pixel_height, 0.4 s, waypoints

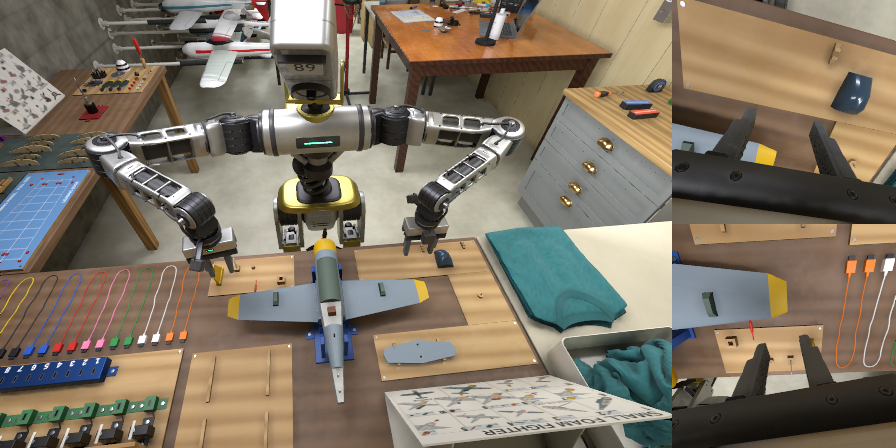R -289 674 482, 0 100 0, -96 0 -28, 36. L 242 745 603, 0 100 0, 99 0 11, 62. Base. Camera 851, 0 72 69, 100 0 0

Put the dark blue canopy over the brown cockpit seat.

R220269177500500500500 L446245077501500499506
